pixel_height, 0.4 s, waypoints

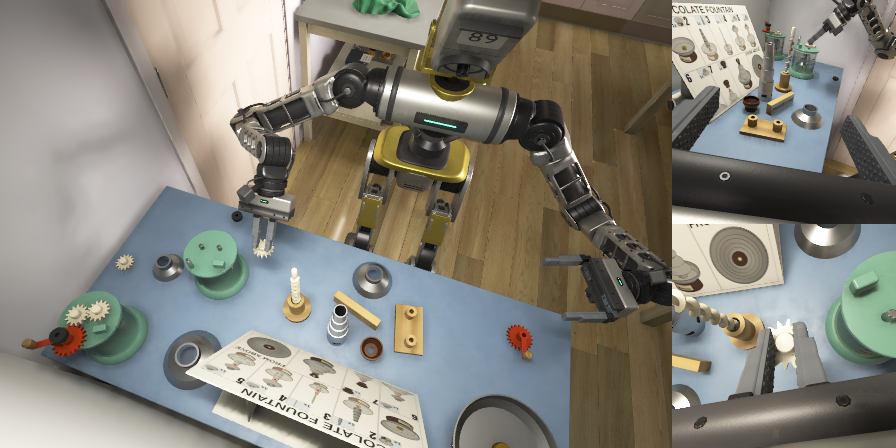R -137 734 391, -16 78 -61, -97 0 26, 18. L 478 691 279, -100 7 0, 1 8 100, 110. Base. Camera 926, 3 85 52, 100 -4 0

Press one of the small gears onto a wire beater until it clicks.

R230232209500524501483 L558287235 B500500500
